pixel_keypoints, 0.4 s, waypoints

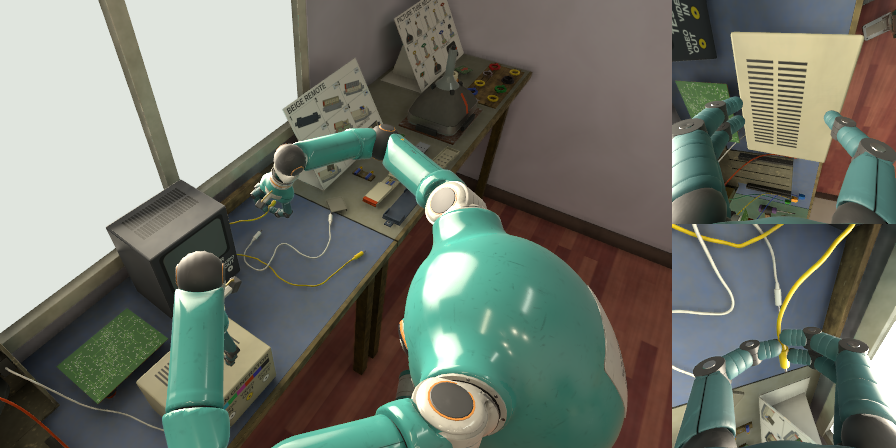R -181 -40 1259, -33 45 83, -82 -58 -1, 1, tips 0 -11 130, 12 4 130, -12 10 131. L -241 224 894, -15 63 76, 79 54 -29, 90, tips 0 54 145, 12 -53 147, -12 -53 147. Base. Camera 967, 0 -71 -71

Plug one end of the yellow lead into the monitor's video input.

R442477443426514440421511435t500515490i500490494m500487493 L313708425356764443311712444t500500500i500500499m500500500 B500500500
